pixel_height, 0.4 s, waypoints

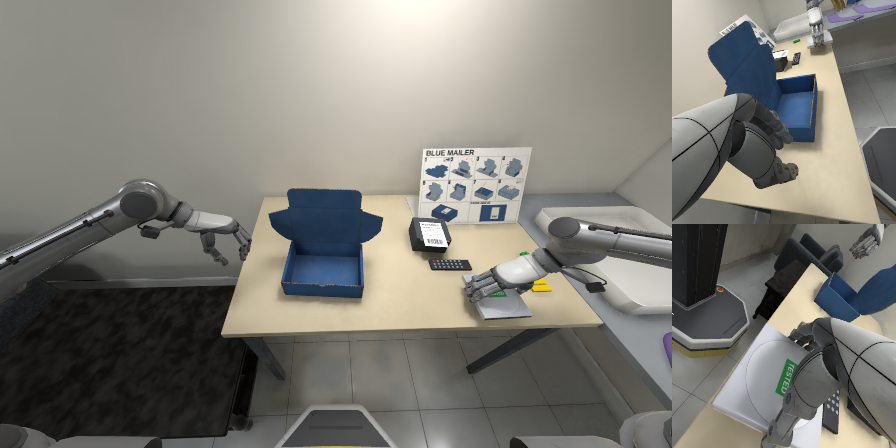R 465 609 310, 3 100 0, -100 3 -5, 104, tips 7 -22 128, 25 124 127, 6 124 128, -11 125 124. L -275 487 359, 12 97 -23, -89 0 -46, 29, tips 15 -28 134, 25 -73 135, 7 -73 135, -11 -74 132. Base. Head 0 45. Camera 666, 0 71 71, 100 0 0

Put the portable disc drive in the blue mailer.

R464287079500501500500t496535508i499481506m499487503r500494502 L232256179t500500500i500500500m500500500 B500500500
